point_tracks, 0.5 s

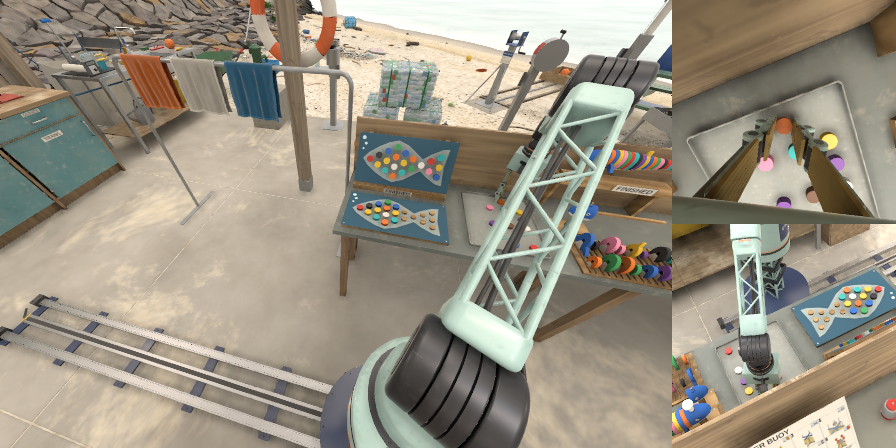R 807 -123 1123, 0 68 73, 72 50 -47, 30. Base. Camera 772, 0 -68 -73
0: (516.6, 176.9, 1.035)
1: (497.0, 195.2, 1.134)
2: (507.9, 199.9, 1.111)
base: (0.000, 0.000, 0.000)

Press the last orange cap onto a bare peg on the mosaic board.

0: (517.6, 170.9, 1.004)
1: (500.7, 191.5, 1.096)
2: (505.2, 193.4, 1.087)
